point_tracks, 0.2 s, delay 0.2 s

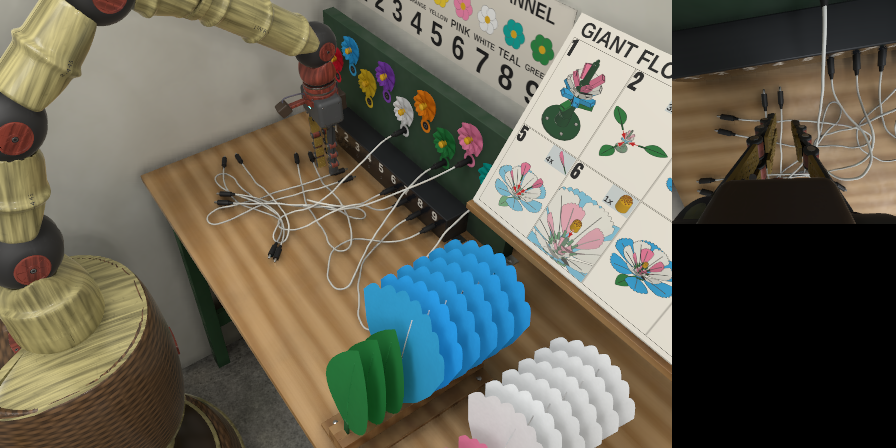R -14 -135 1325, 9 70 71, 44 61 -66, 24. Camera 919, -4 -71 -71
0: (322.4, 114.3, 1.240)
1: (324.1, 154.8, 1.340)
2: (332.9, 165.8, 1.311)

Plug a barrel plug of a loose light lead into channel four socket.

0: (334.7, 121.5, 1.274)
1: (334.8, 160.0, 1.374)
2: (343.6, 171.1, 1.346)
